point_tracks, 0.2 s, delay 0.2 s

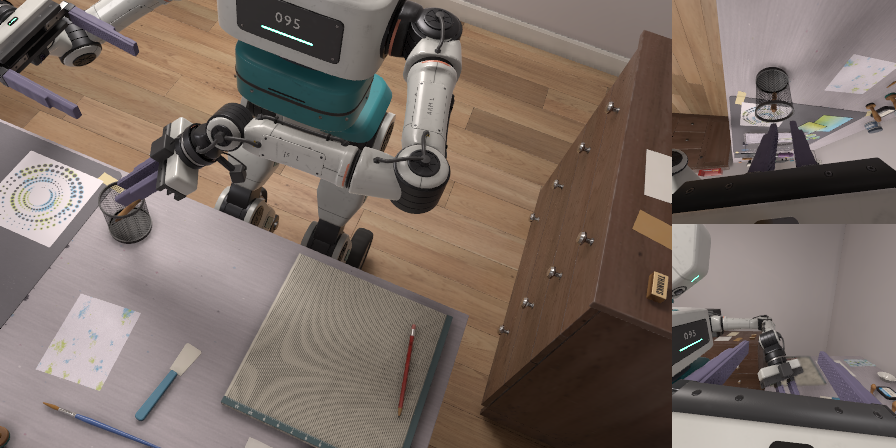R -352 -221 894, 88 47 -11, -47 78 -42, 128. L -370 -58 1048, -80 36 48, 6 85 -53, 23. Camera 1032, 11 -53 -84
0: (34.8, 40.7, 0.906)
1: (130.6, 43.6, 0.924)
2: (68.2, 110.2, 0.863)
10: (170.2, 162.4, 0.990)
11: (123.4, 200.3, 1.036)
12: (126.5, 180.3, 1.059)

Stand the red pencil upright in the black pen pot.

0: (34.8, 40.7, 0.906)
1: (130.7, 43.7, 0.924)
2: (68.2, 110.3, 0.863)
10: (199.9, 158.3, 0.950)
11: (155.2, 217.1, 0.978)
12: (147.8, 179.8, 1.015)
